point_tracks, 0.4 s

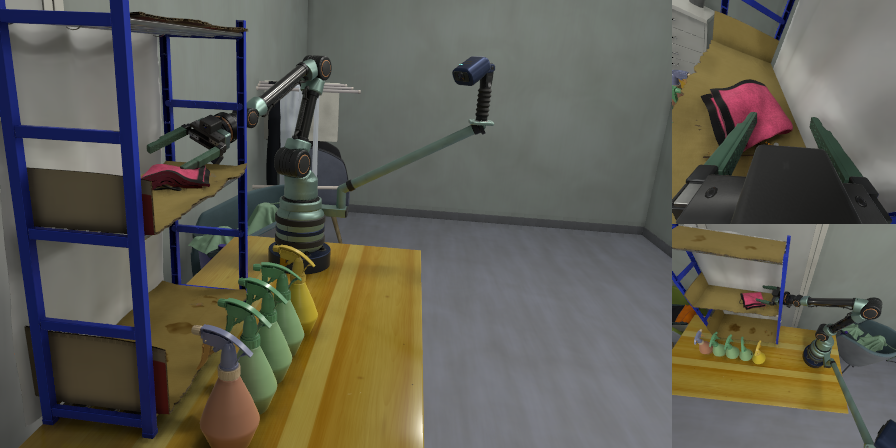R -331 -132 1084, -53 48 -70, -82 -50 28, 78. Camera 570, 4 -95 -30
0: (210.0, 134.5, 1.169)
1: (186.8, 168.2, 1.071)
2: (150.3, 145.3, 1.098)

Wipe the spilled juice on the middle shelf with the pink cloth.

0: (213.4, 133.2, 1.188)
1: (190.2, 166.2, 1.091)
2: (155.3, 149.5, 1.129)
